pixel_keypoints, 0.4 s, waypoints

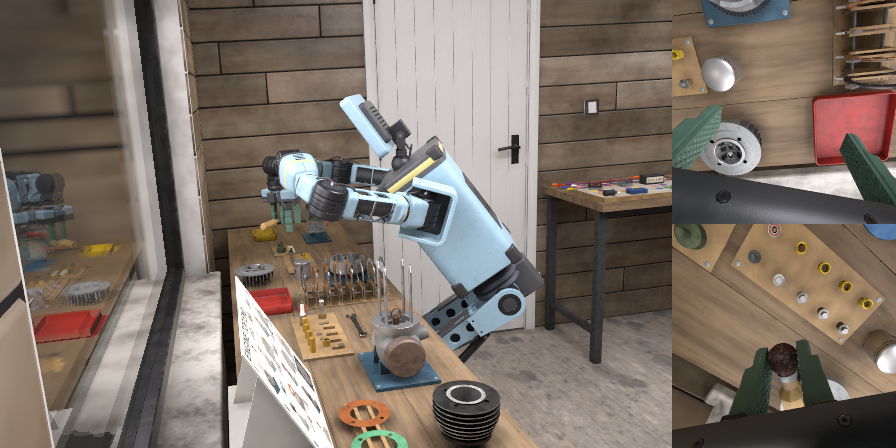R -212 -12 2301, 7 97 23, 86 6 -50, 24. L -138 -1 2010, 5 97 24, -15 25 -96, 110. Base. Camera 672, -6 -97 -23

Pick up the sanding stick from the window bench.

R437437494436485485441485491 L448444491438500519452485492 B500500500
